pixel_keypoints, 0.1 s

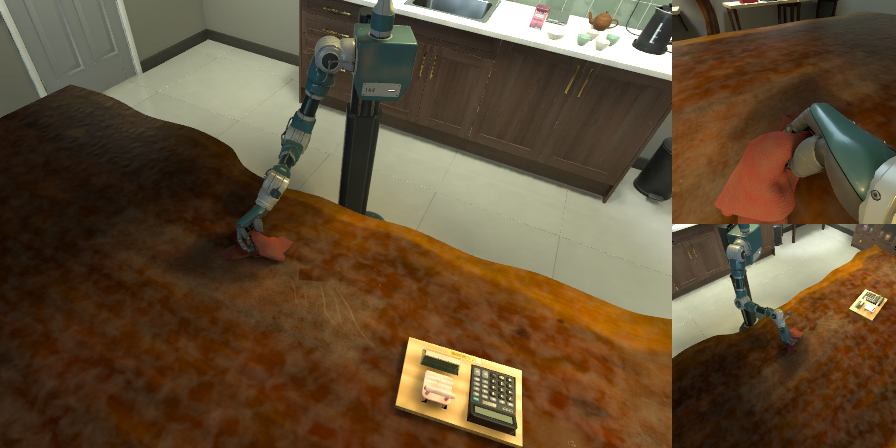R -270 76 1376, 12 98 15, -95 15 -26, 0, tips -5 38 121, 24 46 124, 8 59 128, -10 43 56, -22 42 51. Base. Camera 1840, 7 -70 -71

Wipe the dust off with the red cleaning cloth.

R424491487436544490429546489t525544477i491480489m497469482r500499501l501499501 B500500500
